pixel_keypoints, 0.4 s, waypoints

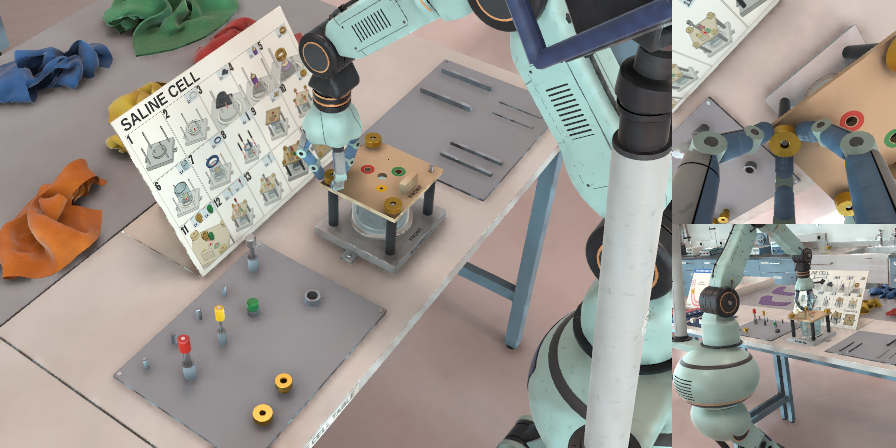R -6 -83 1466, 0 71 70, 96 19 -19, 24, tips 0 -19 147, 18 10 146, -17 11 146. Base. Camera 1100, -1 -71 -70

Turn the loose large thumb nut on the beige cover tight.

R495339499488420500503428499t500510496i490494495m510492495 B500500500
